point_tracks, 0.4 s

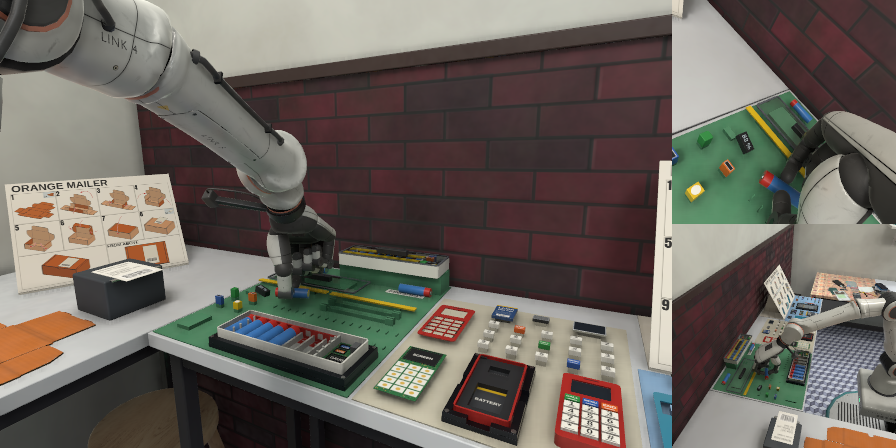R -81 136 804, 3 98 19, 21 -20 96, 2, tips 25 49 155, 25 82 157, 9 62 92, -14 58 81, -31 58 74. Base. Camera 309, -3 -98 -20
0: (289.9, 233.1, 0.781)
1: (291.1, 296.1, 0.794)
2: (294.6, 292.0, 0.814)
3: (0.025, 0.049, 0.155)
4: (0.025, 0.082, 0.157)
5: (0.009, 0.062, 0.092)
6: (-0.014, 0.058, 0.081)
7: (-0.031, 0.058, 0.074)
base: (0.000, 0.000, 0.000)

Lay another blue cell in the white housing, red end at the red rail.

0: (291.0, 219.7, 0.742)
1: (288.7, 286.0, 0.755)
2: (295.4, 283.0, 0.772)
3: (0.026, 0.057, 0.152)
4: (0.027, 0.075, 0.154)
5: (0.009, 0.064, 0.090)
6: (-0.014, 0.060, 0.079)
7: (-0.031, 0.059, 0.072)
